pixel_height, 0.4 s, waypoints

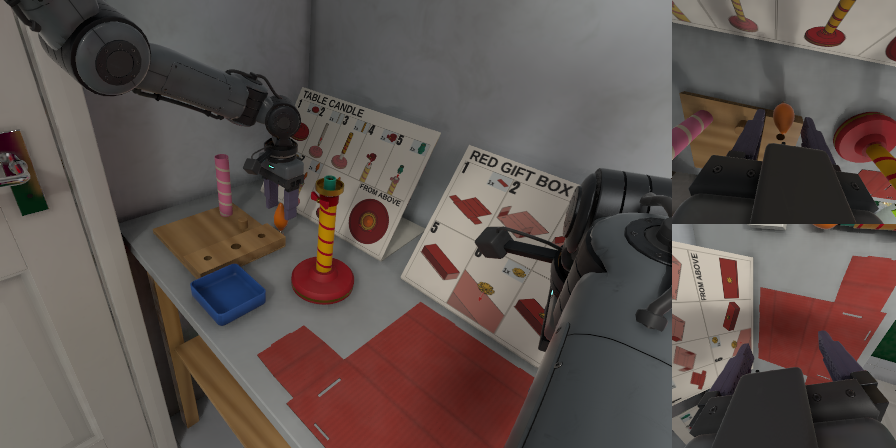R 264 334 293, 21 94 26, -43 33 -84, 94. L -90 464 774, 0 100 0, 73 0 -69, 54. Base. Camera 540, 4 54 84, 100 -7 0

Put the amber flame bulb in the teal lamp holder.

R552347206 L280219044501501499500 B500500500
